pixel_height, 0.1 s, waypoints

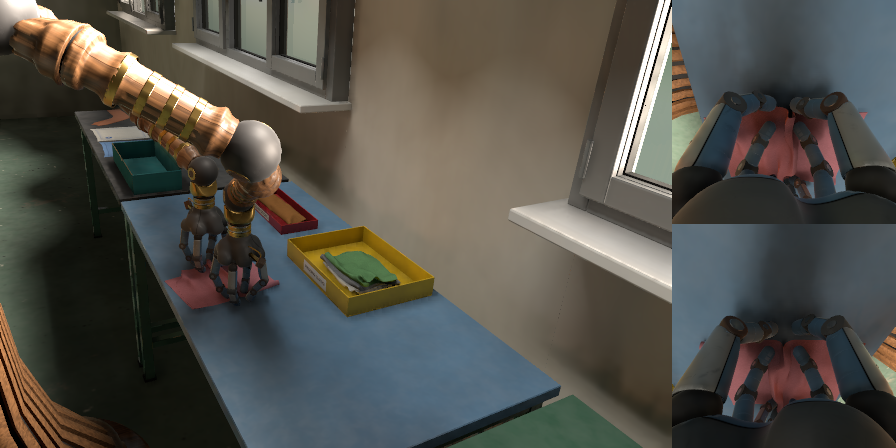R -211 789 1302, 0 100 0, -99 0 13, 39, tips 0 -26 179, 29 0 179, 1 33 178, -33 -1 178. L -337 788 1469, -1 100 0, 12 0 99, 37, tips 0 26 179, 29 0 179, 1 -31 179, -34 1 179. Base. Camera 808, 2 40 92, 100 -6 0

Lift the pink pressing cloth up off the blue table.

R239293017500502500495t500503500i496500500m499497500r504501500 L205262017500500500494t500497500i496500500m499504500r504499500 B500500500
